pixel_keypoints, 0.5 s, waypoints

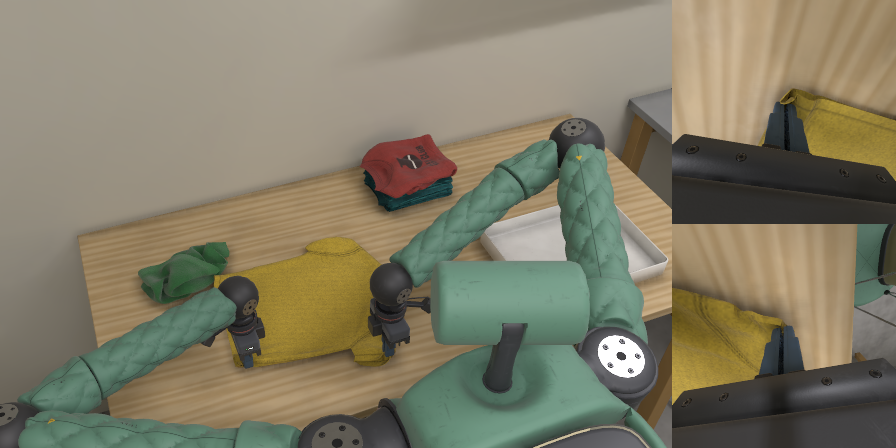R 117 279 1666, 2 75 66, 35 61 -71, 2. L -198 307 1676, 2 75 66, -36 -61 71, 2. Base. Camera 1389, -1 -73 -68

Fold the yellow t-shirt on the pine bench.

R544579496543635493548647489 L403630502408683499412696495 B500500500
